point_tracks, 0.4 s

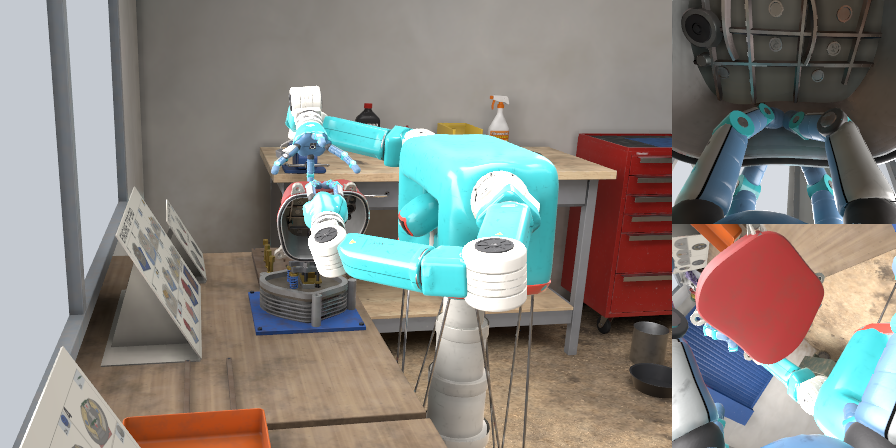R -41 -109 1561, 14 82 -55, 98 -3 21, 126, tips 0 -90 112, 89 0 112, 0 90 112, -90 0 112. L -27 -67 1414, -9 -53 84, -74 60 30, 2, tips 0 7 121, 8 0 123, 0 -9 122, -8 0 122. Base. Camera 1469, 3 -96 -26
0: (309.4, 130.6, 1.627)
1: (282.5, 172.9, 1.546)
2: (349.0, 172.0, 1.577)
3: (0.000, -0.090, 0.112)
4: (0.089, 0.000, 0.112)
5: (0.000, 0.090, 0.112)
6: (-0.090, 0.000, 0.112)
10: (326.1, 221.2, 1.313)
11: (316.8, 192.3, 1.417)
12: (325.2, 185.3, 1.411)
13: (0.000, 0.007, 0.121)
14: (0.008, 0.000, 0.123)
15: (0.000, -0.009, 0.122)
16: (-0.008, 0.000, 0.122)
base: (0.000, 0.000, 0.000)

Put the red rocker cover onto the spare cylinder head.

0: (306.2, 129.8, 1.588)
1: (278.3, 173.1, 1.507)
2: (346.6, 172.3, 1.537)
4: (0.090, 0.000, 0.112)
10: (330.1, 234.7, 1.321)
11: (318.1, 190.8, 1.404)
12: (326.1, 185.6, 1.396)
13: (0.000, -0.018, 0.100)
14: (-0.031, 0.000, 0.082)
15: (0.000, 0.029, 0.084)
16: (0.029, 0.000, 0.085)
